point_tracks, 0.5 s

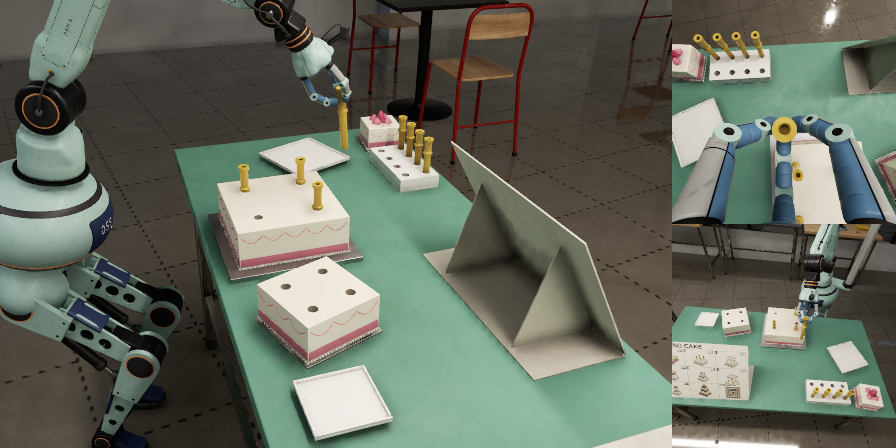R 7 -286 1486, 52 65 55, -17 72 -68, 14, tips 0 -15 146, 14 8 146, -11 6 145. Base. Camera 779, 1 -87 -50
0: (309.0, 53.8, 1.420)
1: (339.3, 91.5, 1.498)
2: (336.8, 100.3, 1.475)
3: (0.000, -0.015, 0.146)
4: (0.014, 0.008, 0.146)
5: (-0.011, 0.006, 0.145)
base: (0.000, 0.000, 0.000)

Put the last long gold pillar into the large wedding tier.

0: (275.3, 60.3, 1.332)
1: (308.3, 105.2, 1.397)
2: (304.9, 110.5, 1.384)
3: (0.000, -0.005, 0.141)
4: (0.002, -0.004, 0.138)
5: (-0.006, 0.003, 0.142)
